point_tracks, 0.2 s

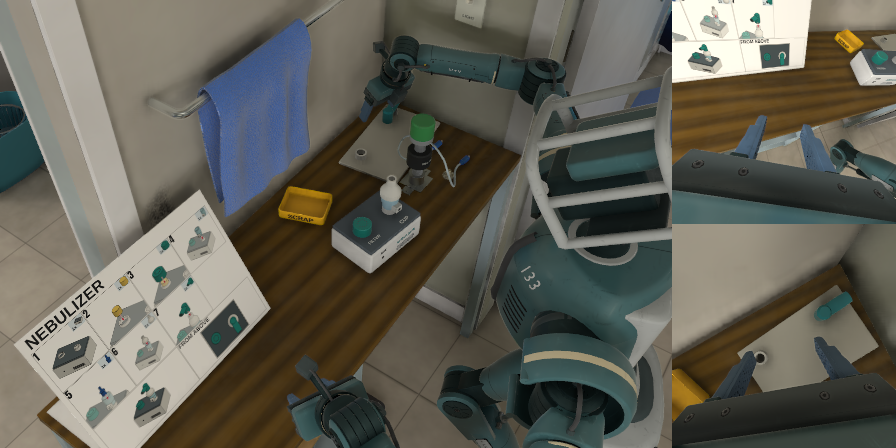R 104 -282 1725, -22 44 87, 78 -46 43, 82. L -42 274 1138, -34 1 94, 88 -35 32, 48. Base. Camera 1196, 1 -68 -74
0: (391.6, 77.5, 1.621)
1: (361.5, 116.0, 1.704)
2: (392.7, 99.7, 1.747)
10: (333.9, 410.3, 1.025)
11: (327.2, 383.8, 1.149)
12: (290.0, 401.8, 1.127)
base: (0.000, 0.000, 0.000)

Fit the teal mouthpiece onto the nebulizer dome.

0: (404.3, 72.2, 1.654)
1: (372.5, 110.5, 1.731)
2: (398.6, 92.1, 1.782)
10: (334.0, 410.0, 1.025)
11: (327.3, 383.6, 1.149)
12: (290.1, 401.6, 1.127)
